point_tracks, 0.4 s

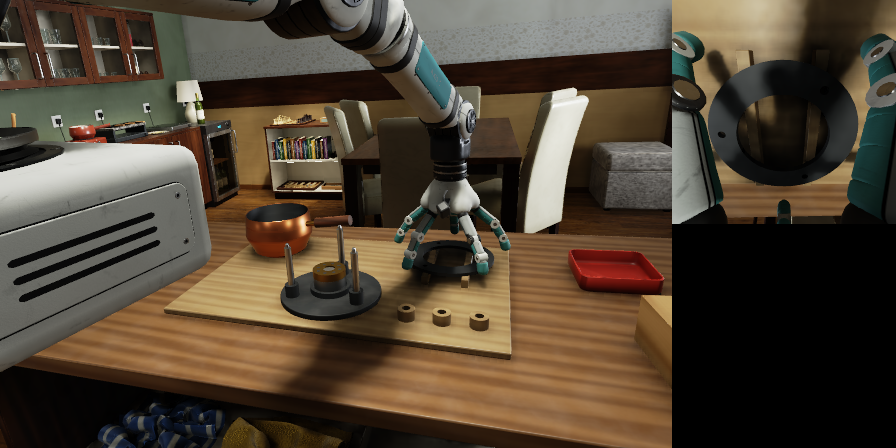R 220 55 879, 7 94 32, -29 -29 91, 158, tips 0 -111 132, 104 -34 134, 65 90 134, -63 87 135, -102 -33 136. Base. Camera 393, -7 -94 -32
0: (448.7, 191.9, 0.840)
1: (474.1, 269.1, 0.798)
2: (426.6, 236.9, 0.961)
3: (0.000, -0.111, 0.132)
4: (0.104, -0.034, 0.134)
5: (0.065, 0.090, 0.134)
6: (-0.063, 0.087, 0.135)
7: (-0.102, -0.033, 0.136)
base: (0.000, 0.000, 0.000)

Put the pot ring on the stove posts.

0: (448.6, 195.8, 0.842)
1: (473.9, 273.1, 0.800)
2: (426.6, 240.1, 0.963)
3: (0.000, -0.095, 0.144)
4: (0.089, -0.029, 0.145)
5: (0.056, 0.077, 0.144)
6: (-0.056, 0.077, 0.144)
7: (-0.087, -0.028, 0.146)
